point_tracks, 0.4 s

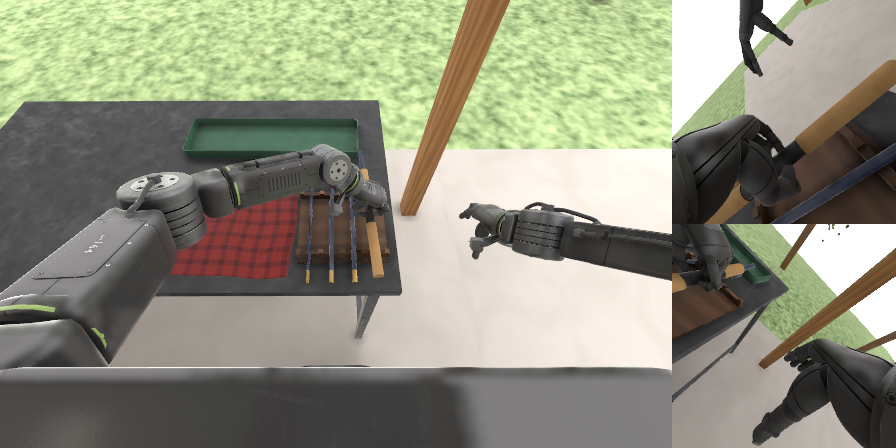R 296 23 629, 0 51 86, -1 -86 51, 81, tips 13 -10 103, 18 89 104, 3 90 105, -11 90 102, -24 88 86. L 83 -21 708, 0 51 86, -100 5 -3, 8, tips 15 -24 90, 15 -52 92, 5 -37 53, -8 -34 48, -18 -34 44. Base. Head 0 59. Camera 663, 0 -51 -86
0: (495.1, 201.9, 0.526)
1: (474.9, 254.2, 0.603)
2: (463.5, 214.2, 0.655)
3: (0.013, -0.010, 0.103)
4: (0.018, 0.089, 0.104)
5: (0.003, 0.090, 0.105)
6: (-0.011, 0.090, 0.102)
7: (-0.024, 0.088, 0.086)
10: (374.3, 184.3, 0.605)
11: (362.9, 214.8, 0.708)
12: (374.2, 214.2, 0.709)
13: (0.015, -0.024, 0.090)
14: (0.015, -0.052, 0.092)
15: (0.005, -0.037, 0.053)
16: (-0.008, -0.034, 0.048)
17: (-0.018, -0.034, 0.044)
base: (0.000, 0.000, 0.000)
head: (-0.001, 1.030)

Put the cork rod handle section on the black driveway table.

0: (494.6, 201.9, 0.526)
1: (474.6, 254.2, 0.603)
2: (463.2, 214.2, 0.655)
10: (335.2, 176.3, 0.596)
11: (331.4, 209.6, 0.697)
12: (339.0, 207.1, 0.701)
13: (0.014, -0.029, 0.088)
14: (0.016, -0.045, 0.089)
15: (0.005, -0.038, 0.053)
16: (-0.008, -0.035, 0.047)
17: (-0.018, -0.034, 0.043)
